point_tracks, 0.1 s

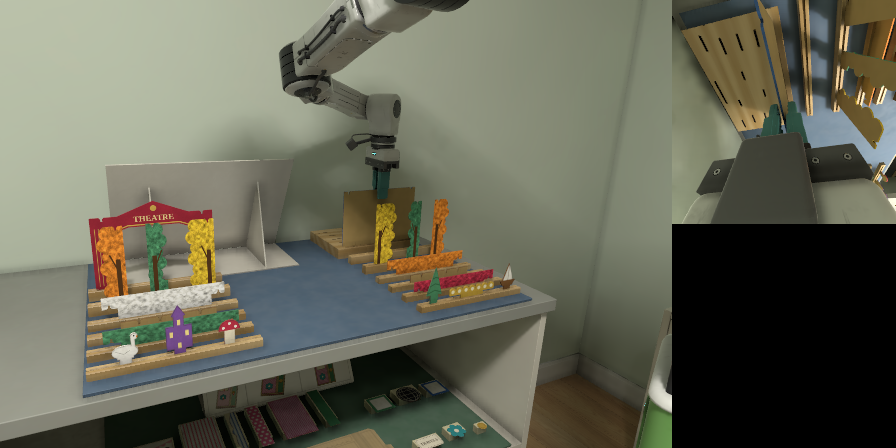R 119 -83 1290, -3 96 26, 44 25 -86, 12. Base. Camera 427, 3 -96 -26
0: (381.6, 147.7, 1.258)
1: (376.1, 191.3, 1.304)
2: (382.3, 193.6, 1.276)
base: (0.000, 0.000, 0.000)

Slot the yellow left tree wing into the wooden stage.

0: (382.2, 139.8, 1.252)
1: (376.6, 183.9, 1.298)
2: (382.9, 186.0, 1.270)
